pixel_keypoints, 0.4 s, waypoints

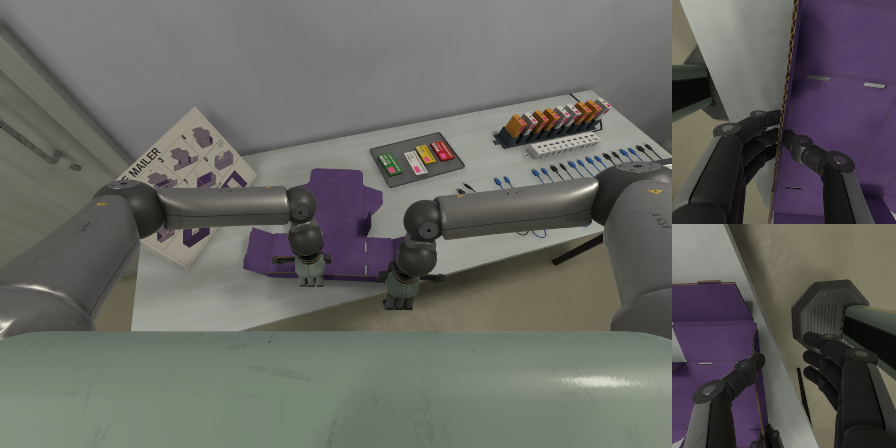R 155 178 710, 1 50 87, 0 87 -50, 43, tips 0 -31 145, 23 30 147, 0 30 147, -23 30 147. L -66 146 772, 0 50 87, 1 -87 50, 0, tips 0 5 140, 23 -8 145, 0 -9 145, -23 -10 146. Base. Head 0 60. Camera 801, 0 -50 -87

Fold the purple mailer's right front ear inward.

R562578524552584517553614524t500500500i500500500m500500500r500500500 L473551510477569509476579509t500480488i500513494m500514494r500517493 B500500500 E501499
